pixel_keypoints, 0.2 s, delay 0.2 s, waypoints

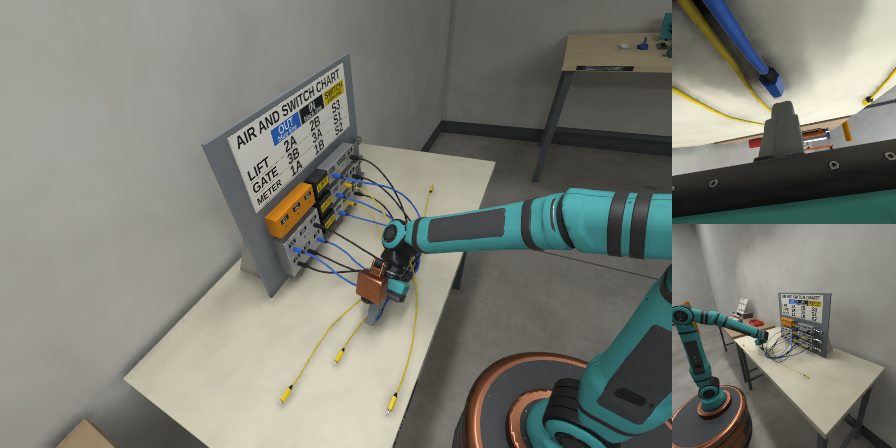R 89 245 820, -36 93 1, 80 31 -52, 0. Camera 756, -13 -75 -65

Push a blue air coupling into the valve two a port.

R551582509530644509537649509
